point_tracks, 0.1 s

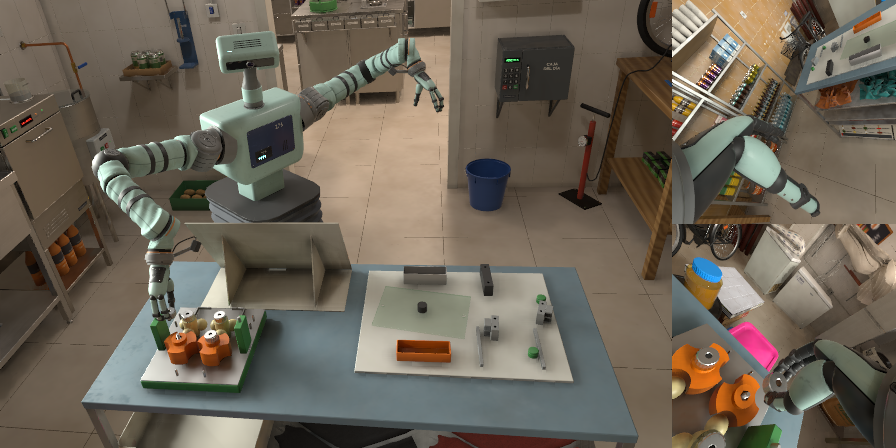R -400 209 1299, 9 84 53, -13 54 -83, 22, tips 13 21 105, 20 56 106, 6 55 105. L 313 -404 1874, 9 85 52, -69 -33 65, 81, tips 13 10 103, 18 -89 104, 3 -89 105. Base. Camera 1003, -9 -85 -53
0: (154.2, 270.3, 1.236)
1: (170.8, 304.7, 1.317)
2: (163.9, 316.5, 1.282)
3: (0.013, 0.021, 0.105)
4: (0.020, 0.056, 0.106)
5: (0.006, 0.055, 0.105)
10: (425.9, 70.7, 1.811)
11: (414.5, 102.6, 1.906)
12: (437.8, 108.2, 1.841)
13: (0.013, 0.010, 0.103)
14: (0.018, -0.089, 0.104)
15: (0.003, -0.089, 0.105)
base: (0.000, 0.000, 0.000)

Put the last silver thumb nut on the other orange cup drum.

0: (158.5, 278.6, 1.249)
1: (173.6, 314.1, 1.324)
2: (169.1, 322.0, 1.301)
3: (0.014, 0.033, 0.102)
4: (0.019, 0.049, 0.104)
5: (0.005, 0.051, 0.103)
10: (426.0, 70.8, 1.811)
11: (414.5, 102.8, 1.906)
12: (437.9, 108.3, 1.841)
